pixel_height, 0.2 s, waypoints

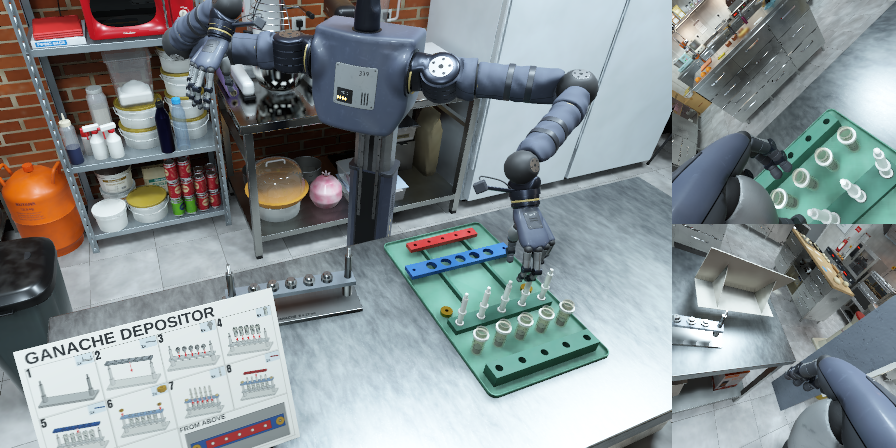R -287 512 1201, 0 100 0, -40 0 -92, 96, tips 15 -12 123, 21 106 124, 4 106 125, -13 107 122, -28 104 102. L 423 741 831, 0 100 0, -22 0 98, 46, tips 15 -16 124, 24 -77 125, 7 -78 126, -10 -41 66, -21 -39 60. Base. Camera 914, 1 60 80, 100 -2 0

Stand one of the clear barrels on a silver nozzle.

R217095402t500500500 L541270167500493500501t500500500i500501500m500501500r500500499l500500500 B500500500
